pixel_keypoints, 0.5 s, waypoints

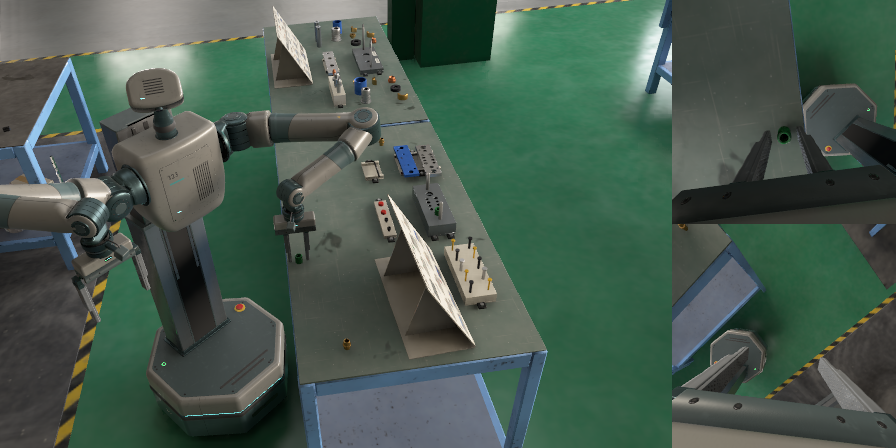R -526 186 1479, 5 77 63, -68 49 -55, 128. L -123 107 1993, 5 78 63, -99 12 -7, 46. Base. Camera 1360, -5 -77 -63

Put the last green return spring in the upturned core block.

R272558500311587500259638500 L459505500459548501465546499 B500500500
